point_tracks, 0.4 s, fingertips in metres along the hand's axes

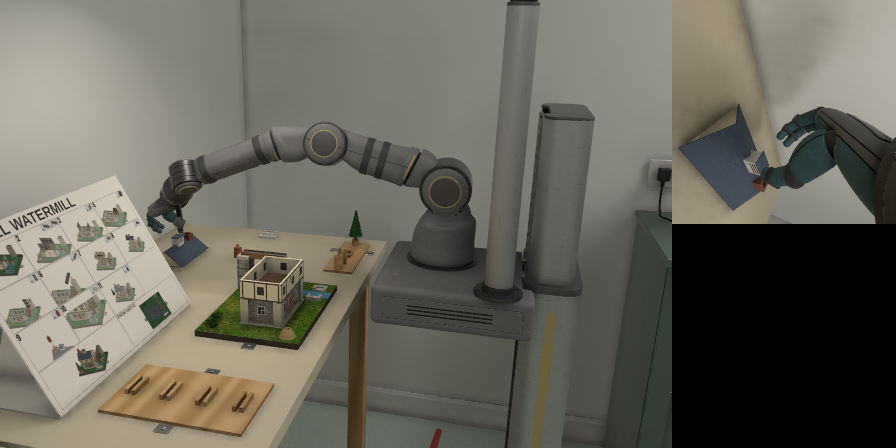R -399 11 1563, 15 59 79, -97 -9 25, 40, tips 13 13 104, 20 66 105, 5 65 105. Base. Camera 566, 1 -95 -30
0: (150.1, 196.6, 1.468)
1: (180.2, 228.7, 1.555)
2: (157.7, 226.6, 1.570)
3 thumb: (0.013, 0.013, 0.104)
4 index: (0.020, 0.066, 0.105)
5 middle: (0.005, 0.065, 0.105)
base: (0.000, 0.000, 0.000)

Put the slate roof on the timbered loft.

0: (155.0, 205.6, 1.493)
1: (184.2, 236.6, 1.581)
2: (162.0, 234.4, 1.595)
4 index: (0.021, 0.066, 0.105)
